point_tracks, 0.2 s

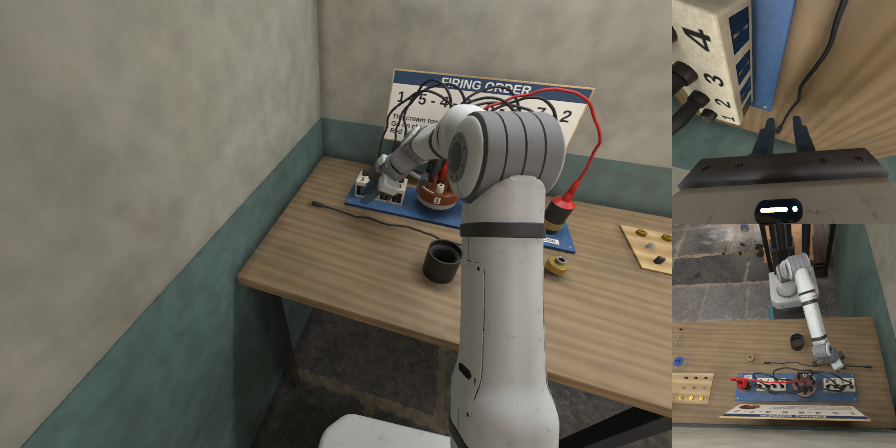R 85 -81 854, -49 45 74, -3 84 -54, 25. Base. Camera 599, 0 -73 -68
0: (390.6, 170.5, 0.765)
1: (364.2, 188.8, 0.866)
2: (364.6, 201.1, 0.842)
base: (0.000, 0.000, 0.000)

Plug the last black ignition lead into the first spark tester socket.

0: (380.8, 173.8, 0.780)
1: (353.8, 189.8, 0.879)
2: (352.1, 201.3, 0.853)
